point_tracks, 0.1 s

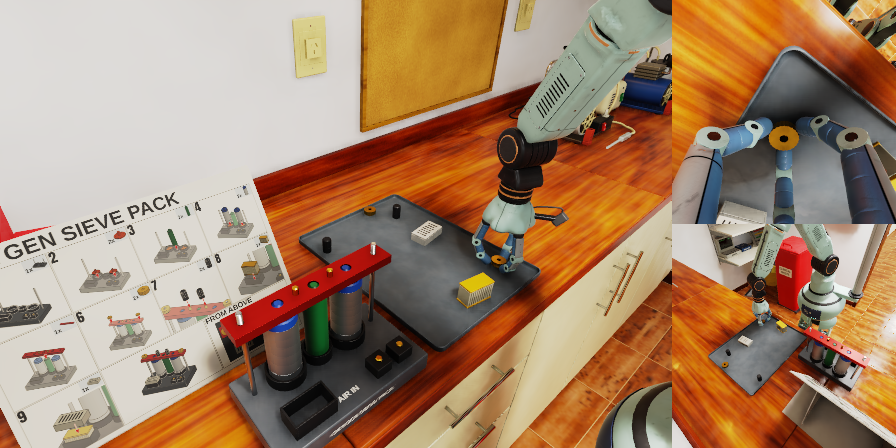R 338 74 877, 2 83 55, -73 39 -56, 28, tips 0 -22 147, 19 11 147, -18 10 147. Base. Camera 570, -2 -83 -55
0: (509.6, 209.3, 0.810)
1: (503.2, 253.6, 0.890)
2: (491.5, 263.6, 0.863)
3: (0.000, -0.022, 0.147)
4: (0.019, 0.011, 0.147)
5: (-0.018, 0.010, 0.147)
base: (0.000, 0.000, 0.000)

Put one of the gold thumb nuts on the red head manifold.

0: (509.5, 209.5, 0.811)
1: (501.3, 255.2, 0.886)
2: (493.3, 262.1, 0.868)
3: (0.000, -0.019, 0.146)
4: (0.016, 0.009, 0.146)
5: (-0.015, 0.008, 0.146)
